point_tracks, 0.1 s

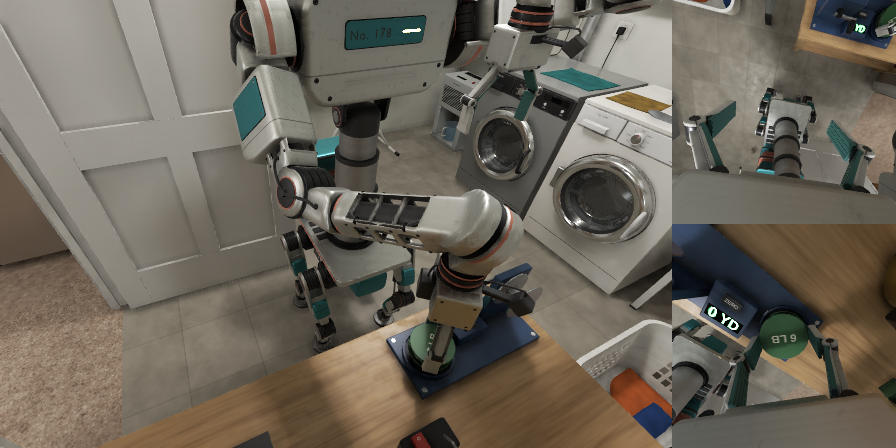R 169 204 588, -2 75 66, -26 63 -73, 78. L 320 -202 688, -3 75 66, -91 26 -33, 144. Camera 600, 3 -75 -66
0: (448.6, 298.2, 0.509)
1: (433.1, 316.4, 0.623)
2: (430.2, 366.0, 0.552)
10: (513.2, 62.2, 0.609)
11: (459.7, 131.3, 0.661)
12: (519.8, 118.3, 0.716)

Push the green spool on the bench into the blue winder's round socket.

0: (446.7, 303.0, 0.517)
1: (431.6, 321.9, 0.628)
2: (428.8, 367.1, 0.563)
10: (513.3, 62.4, 0.609)
11: (459.7, 131.4, 0.661)
12: (519.9, 118.5, 0.716)
